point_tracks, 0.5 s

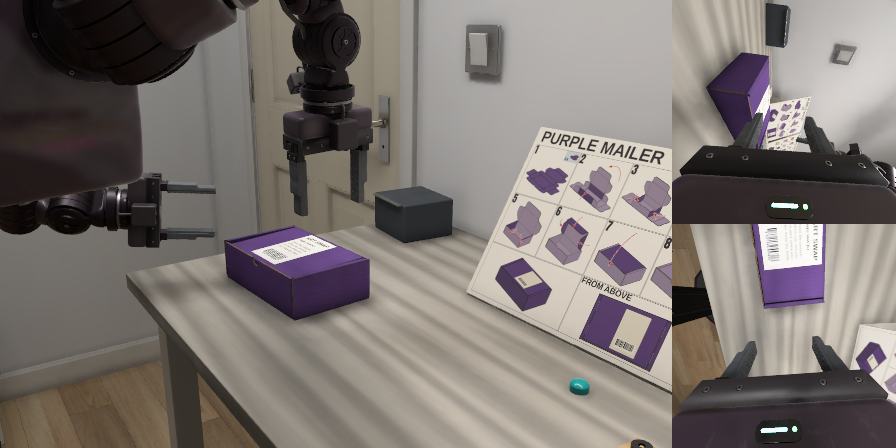R -8 -33 937, 2 94 35, 83 -21 52, 80. L -204 -20 1111, 98 2 18, 7 -97 -24, 60. Base. Camera 1269, -2 -96 -30
0: (327.0, 109.5, 0.895)
1: (296.9, 205.6, 0.911)
2: (359.0, 191.3, 0.963)
10: (128.6, 208.3, 1.090)
11: (207.3, 185.9, 1.102)
12: (206.2, 234.5, 1.120)
base: (0.000, 0.000, 0.000)

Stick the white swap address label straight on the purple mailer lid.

0: (326.4, 109.5, 0.895)
1: (296.4, 205.6, 0.911)
2: (358.5, 191.4, 0.963)
10: (111.4, 190.5, 1.148)
11: (186.4, 163.4, 1.158)
12: (185.5, 221.6, 1.181)
